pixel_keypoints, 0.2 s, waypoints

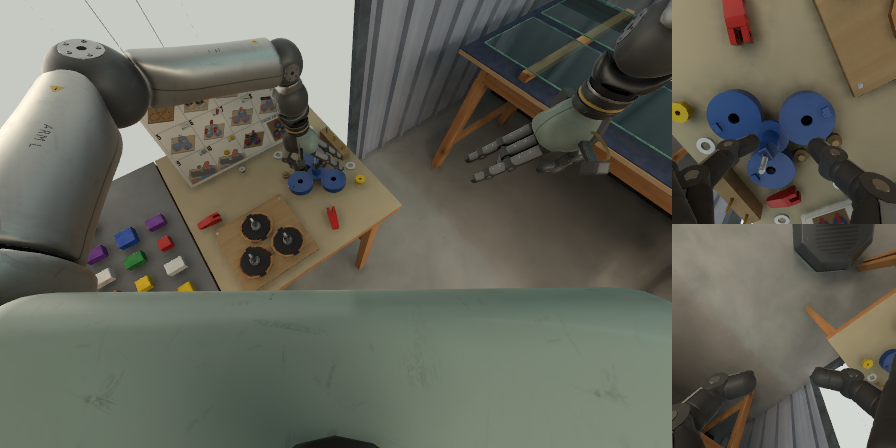R 356 -102 483, 0 43 90, -100 1 0, 45, tips 0 -32 129, 23 101 131, 0 31 130, -23 101 131. L -88 -173 758, 5 43 90, -100 4 3, 44, tips 0 31 145, 23 -102 129, 0 -30 146, -23 -100 131. Base. Camera 725, 0 -42 -91

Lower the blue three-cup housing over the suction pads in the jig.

R738345500699419500668419500t500500500i500503497m500500499r500503497 L471354527465400523488397523t500500500m500500500r500497497 B500500500
